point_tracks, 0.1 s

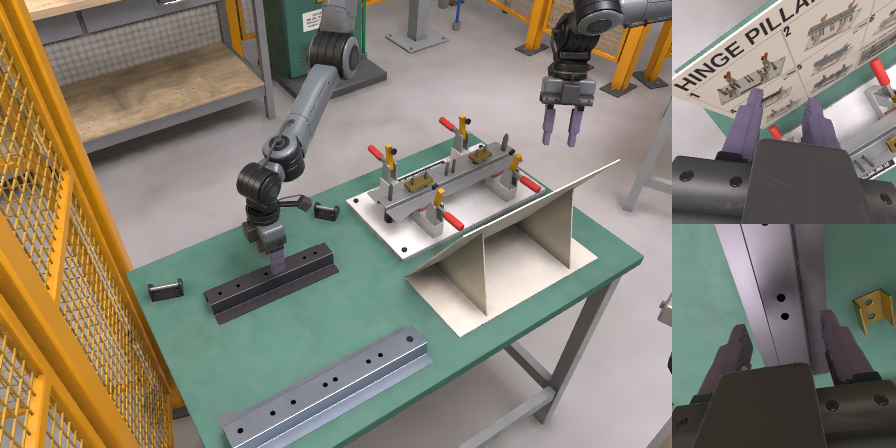R -144 72 1236, 3 72 69, -49 -59 64, 65. L 459 -174 1156, -3 93 36, -98 -10 19, 38. Base. Camera 986, -2 -72 -69
0: (263.5, 216.1, 1.153)
1: (278.0, 268.3, 1.209)
2: (261.8, 243.9, 1.263)
10: (568.1, 78.6, 1.113)
11: (543.1, 137.3, 1.162)
12: (572.9, 139.3, 1.150)
base: (0.000, 0.000, 0.000)

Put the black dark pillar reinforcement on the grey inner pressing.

0: (261.4, 219.1, 1.155)
1: (275.7, 271.2, 1.211)
2: (259.6, 246.8, 1.265)
10: (568.2, 78.6, 1.113)
11: (543.2, 137.3, 1.162)
12: (573.0, 139.3, 1.151)
